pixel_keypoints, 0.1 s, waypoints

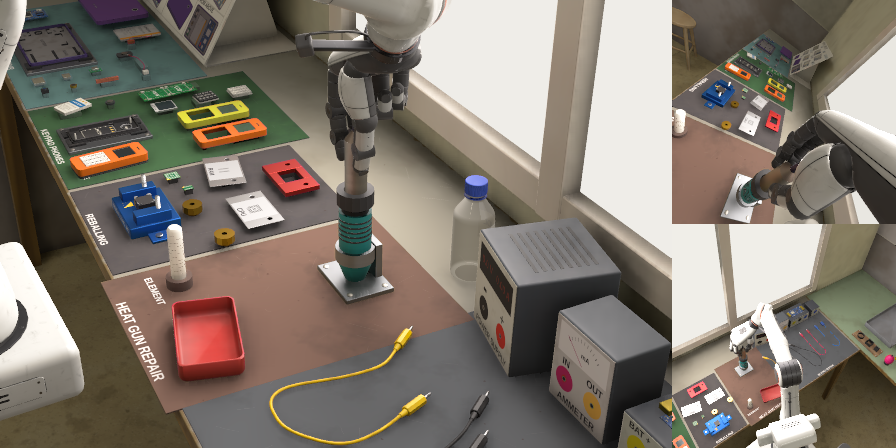R 26 -96 1389, 1 86 52, -24 -50 83, 21, tips 21 42 176, 34 84 179, 9 85 178, -14 57 90, -30 56 81. Camera 844, -1 -85 -52

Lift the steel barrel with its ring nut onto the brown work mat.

R519264500521397504516384495t502519495i498489496m500492497r500501496l501501497
